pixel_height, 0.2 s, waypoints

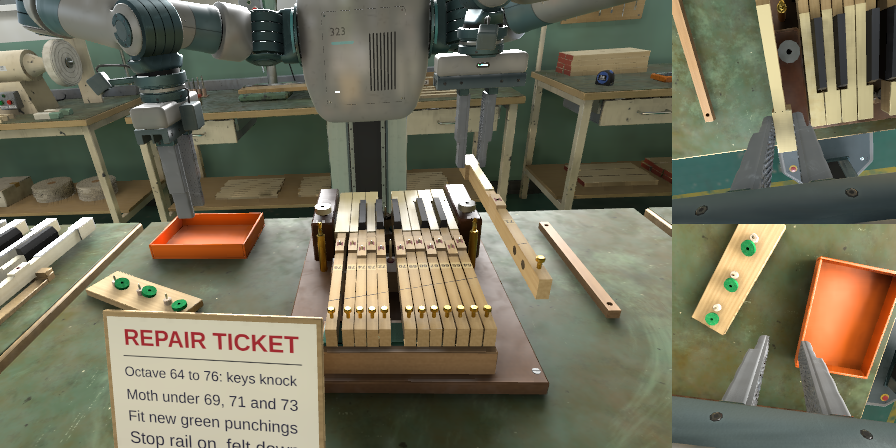R -252 267 626, 0 100 0, 7 0 100, 35. L 210 241 686, -1 100 0, -100 -1 7, 22. Camera 372, -3 45 89, 100 7 0

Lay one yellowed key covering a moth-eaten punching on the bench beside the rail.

R190203105 L518160124499500499478
